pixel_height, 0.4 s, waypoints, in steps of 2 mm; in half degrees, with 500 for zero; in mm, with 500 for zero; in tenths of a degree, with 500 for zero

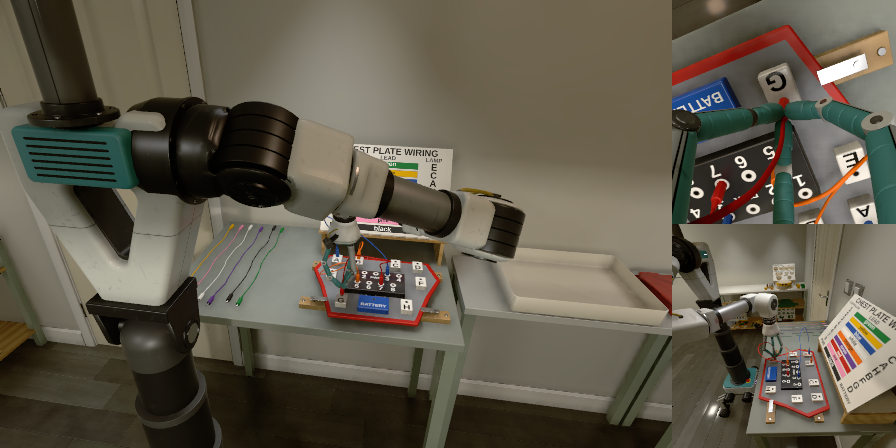R 27 613 829, 0 100 1, -51 -1 86, 2, tips 0 -7 200, 7 3 200, -8 4 200. Base. Camera 1549, 1 46 89, 100 -2 0

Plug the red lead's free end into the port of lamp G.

R341286462500500500498t500503499i498498499m504496498 B500500500
